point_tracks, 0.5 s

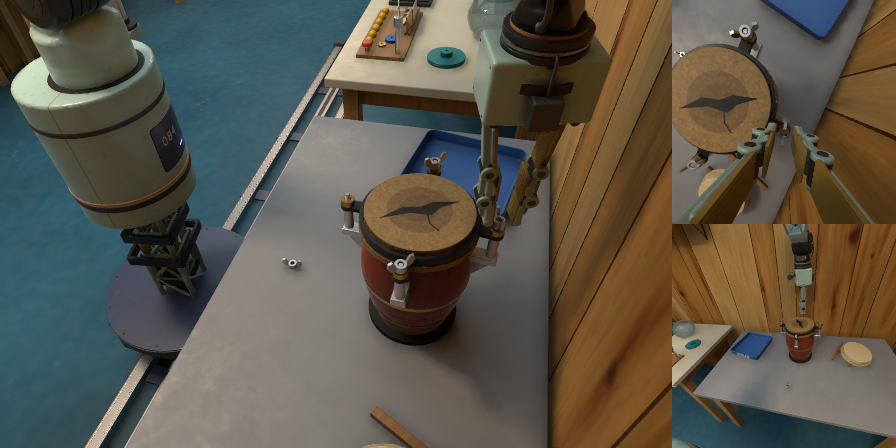R 234 -24 688, 6 69 72, 100 -1 -8, 26. Base. Camera 1470, -7 -69 -72
0: (519.3, 135.5, 0.602)
1: (485.2, 205.9, 0.689)
2: (518.4, 205.4, 0.686)
base: (0.000, 0.000, 0.000)

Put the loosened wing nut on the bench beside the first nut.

0: (519.2, 135.6, 0.602)
1: (494.5, 205.9, 0.689)
2: (509.0, 205.6, 0.687)
